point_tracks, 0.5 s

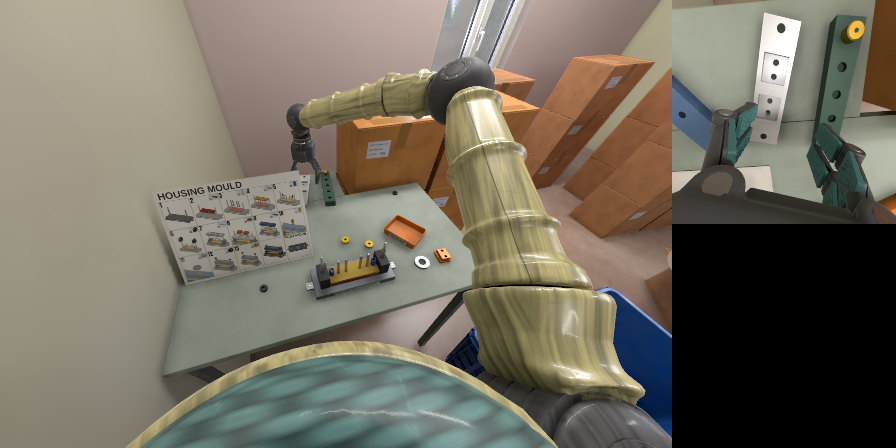R -118 -187 904, 1 71 71, 100 6 -7, 76. Base. Head -13 46. Camera 624, 0 -69 -72
0: (302.4, 148.6, 0.819)
1: (294.0, 176.1, 0.907)
2: (317.4, 177.1, 0.900)
base: (0.000, 0.000, 0.000)
head: (-0.228, 0.803)

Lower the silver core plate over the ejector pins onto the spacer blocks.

0: (296.9, 153.9, 0.873)
1: (289.2, 179.7, 0.959)
2: (311.6, 179.6, 0.959)
